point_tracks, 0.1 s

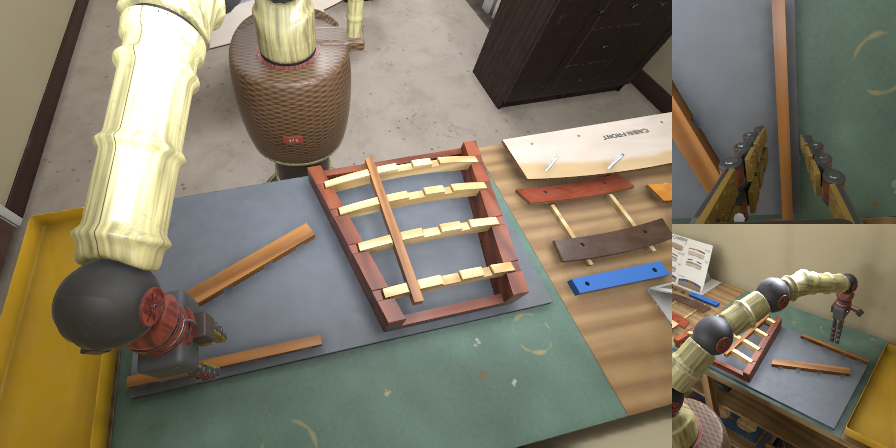R -205 212 541, 0 51 86, 21 84 -50, 39. Base. Camera 684, 1 -51 -86
0: (179.7, 337.7, 0.438)
1: (208.9, 334.8, 0.556)
2: (209.7, 372.4, 0.526)
base: (0.000, 0.000, 0.000)

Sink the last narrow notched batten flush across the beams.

0: (185.7, 341.5, 0.455)
1: (212.8, 337.9, 0.573)
2: (213.8, 374.5, 0.543)
